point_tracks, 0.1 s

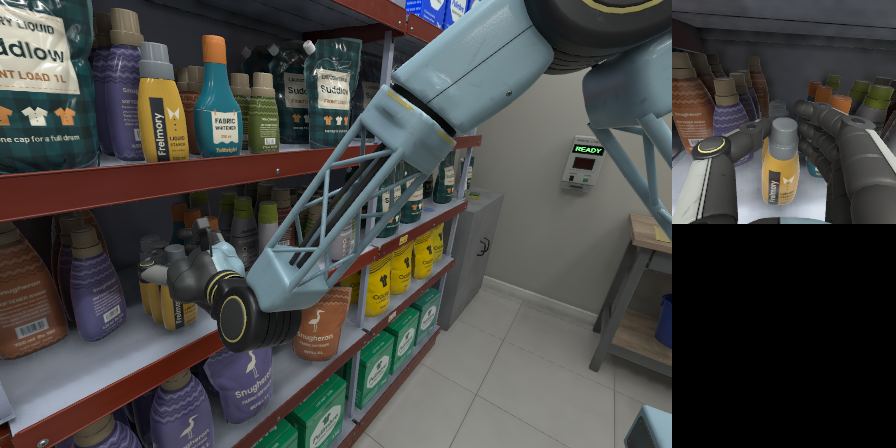R -300 54 591, -73 -24 65, 69 -21 70, 32, tips 0 -28 175, 30 20 176, 0 27 178, -30 30 178. Base. Camera 444, 6 -94 -35
0: (204.2, 273.9, 0.514)
1: (160.1, 255.8, 0.573)
2: (188.8, 248.3, 0.609)
3: (0.000, -0.028, 0.175)
4: (0.030, 0.020, 0.176)
5: (0.000, 0.027, 0.178)
6: (-0.030, 0.030, 0.178)
base: (0.000, 0.000, 0.000)

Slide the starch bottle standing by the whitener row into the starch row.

0: (202.4, 276.5, 0.516)
1: (162.9, 257.1, 0.581)
2: (183.3, 251.7, 0.606)
3: (0.000, -0.018, 0.172)
5: (0.000, 0.018, 0.176)
6: (-0.030, 0.021, 0.176)
